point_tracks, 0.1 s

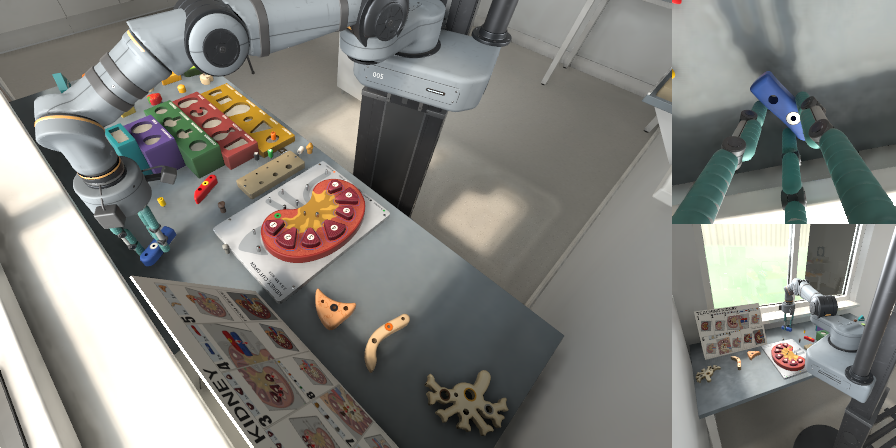R -386 39 719, -4 60 80, 95 26 -15, 39. Base. Camera 653, 4 -60 -80
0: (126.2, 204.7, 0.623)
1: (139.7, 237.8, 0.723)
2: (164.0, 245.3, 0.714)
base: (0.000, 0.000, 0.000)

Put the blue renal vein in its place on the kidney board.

0: (131.4, 186.7, 0.602)
1: (147.8, 222.3, 0.704)
2: (167.2, 231.6, 0.692)
